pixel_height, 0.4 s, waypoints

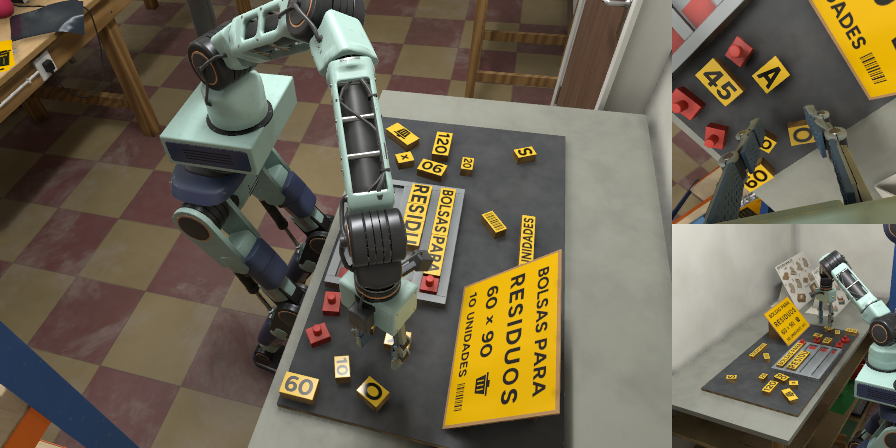R 8 775 409, 0 100 0, 78 0 -63, 56. Base. Camera 869, -6 75 66, 100 8 0

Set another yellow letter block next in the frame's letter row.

R372377085500509499500 B500500500
